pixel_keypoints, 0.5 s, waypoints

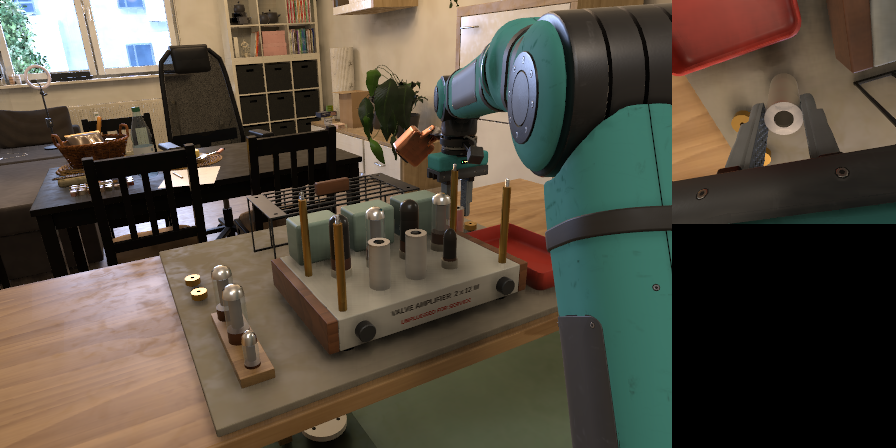R 244 -26 967, 6 94 34, -94 17 -31, 30. Camera 399, -6 -94 -35

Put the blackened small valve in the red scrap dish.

R620390499632473501605481497
